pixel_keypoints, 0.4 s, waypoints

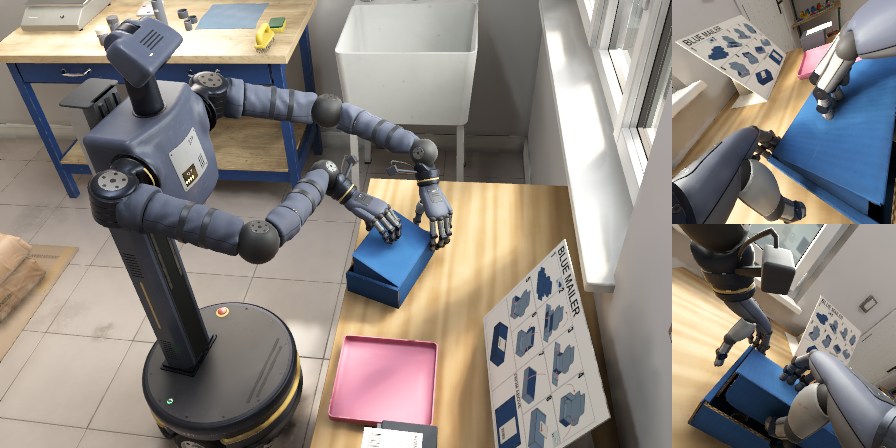R 127 23 1605, 34 78 53, 81 5 -59, 53, tips 15 11 125, 21 78 125, 4 80 125, -13 76 122, -27 77 109. L 239 31 1662, -10 80 59, -40 -57 71, 78, tips 15 -1 124, 21 -95 126, 4 -93 125, -13 -93 122, -27 -92 108. Base. Camera 1961, -9 -75 -65

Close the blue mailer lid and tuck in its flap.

R535460502538513500557517506t501509500i500498500m500497500r500498500l500499500 L597462501579502499597531502t500500500i501502500m500500500r500500500l499498500 B500500500
